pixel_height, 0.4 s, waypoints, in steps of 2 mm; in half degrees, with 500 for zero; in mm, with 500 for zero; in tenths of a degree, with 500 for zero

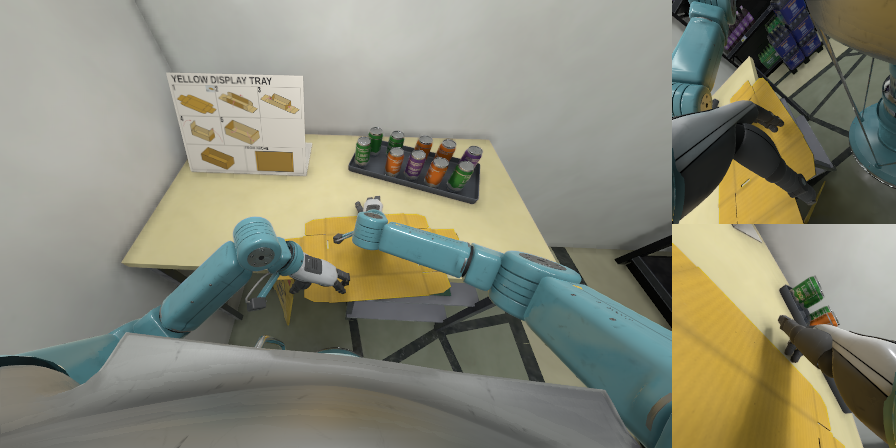R 121 574 396, 27 95 16, 10 -19 98, 0, tips 64 96 80, 23 80 105, 5 83 111. L -42 523 172, -9 100 0, -99 -9 -7, 96, tips 15 12 123, 21 -106 124, 4 -106 125. Base. Camera 1418, 0 83 56, 100 0 0

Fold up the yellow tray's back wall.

R369219427486497523500t501500499m500500500 L328290436500500500500 B500500500
